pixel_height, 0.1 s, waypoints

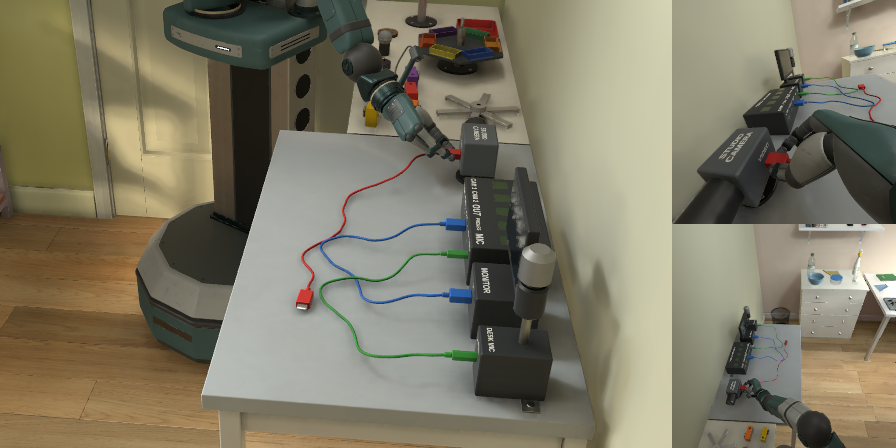R 226 740 1429, 80 58 -13, -16 -1 -99, 6, tips 15 33 124, 16 62 126, 6 45 62. Base. Camera 796, 2 53 85, 100 -3 0

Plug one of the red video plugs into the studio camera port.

R447151054500499500494t501513496i502483494m500499501 B500500500
